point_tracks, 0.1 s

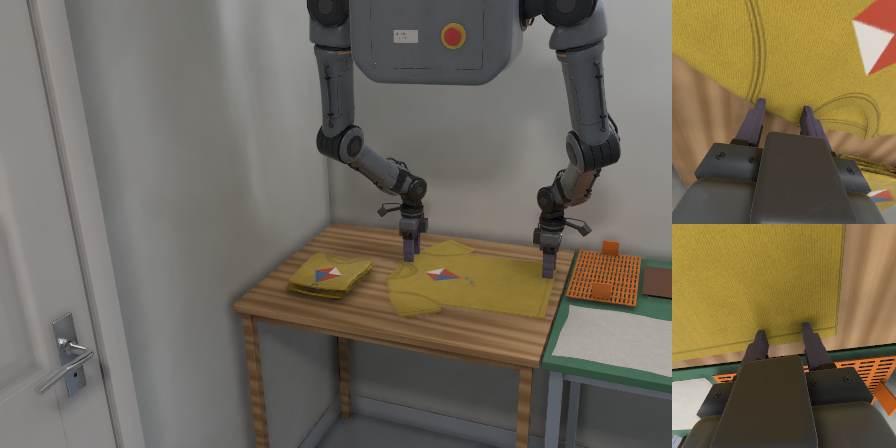R 590 126 1897, 5 93 36, 38 -35 85, 50. L 227 89 2045, 4 93 36, -39 35 -85, 51. Base. Camera 841, -5 -93 -36
0: (550.9, 228.1, 1.854)
1: (546.6, 273.6, 1.867)
2: (549.6, 263.4, 1.927)
10: (410.8, 215.1, 2.002)
11: (407.5, 257.4, 2.015)
12: (414.4, 248.3, 2.076)
base: (0.000, 0.000, 0.000)

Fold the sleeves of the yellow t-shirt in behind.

0: (550.8, 228.8, 1.855)
1: (546.6, 274.3, 1.868)
2: (549.6, 264.0, 1.928)
10: (410.8, 215.8, 2.003)
11: (407.7, 257.8, 2.017)
12: (414.3, 249.2, 2.075)
